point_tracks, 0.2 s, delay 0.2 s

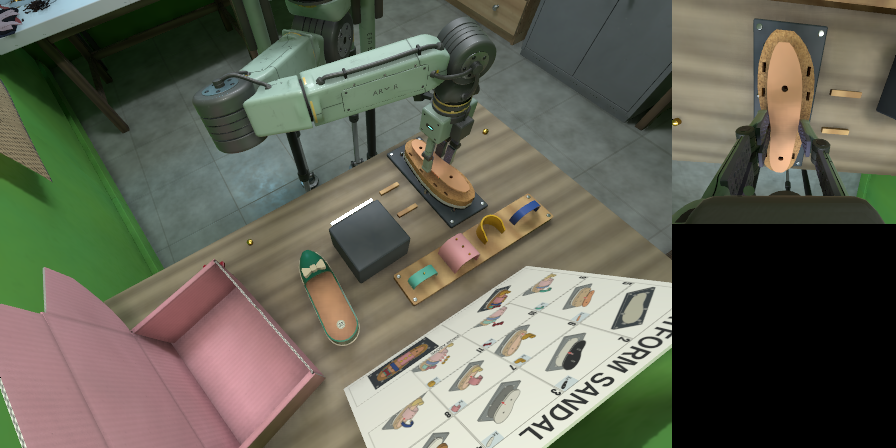R 215 -140 697, 11 47 88, -81 55 -19, 37. Base. Camera 1441, -11 -47 -88
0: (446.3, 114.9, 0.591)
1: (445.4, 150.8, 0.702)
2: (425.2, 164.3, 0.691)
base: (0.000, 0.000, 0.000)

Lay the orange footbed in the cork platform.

0: (445.8, 116.0, 0.593)
1: (443.6, 152.8, 0.703)
2: (426.6, 163.9, 0.694)
